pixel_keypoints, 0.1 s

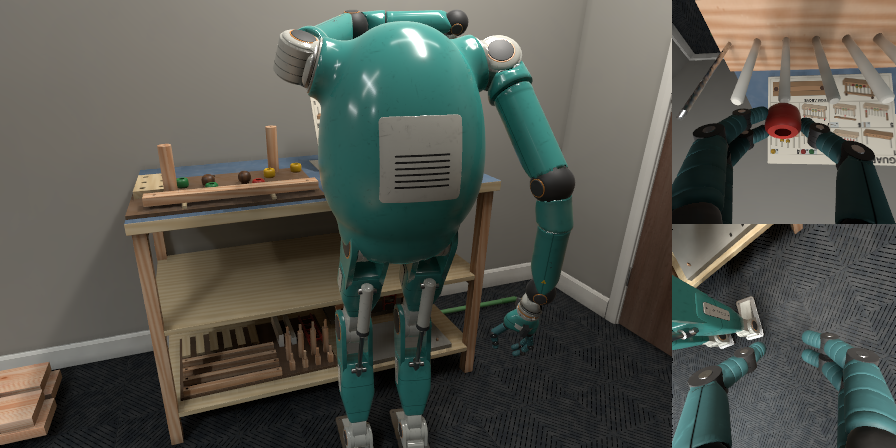R 491 355 1325, -16 78 61, 97 22 -3, 39, tips 0 -29 145, 12 28 147, -12 28 147. L 323 -438 1509, -9 61 79, -98 8 -18, 31, tips 0 25 146, 12 -25 147, -12 -23 147. Base. Camera 1237, -1 -93 -37

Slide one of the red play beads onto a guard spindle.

R684641500657678500680686500t500500500i500500500m500500500 L605259506591308505601307503t500494499i500505499m500505499
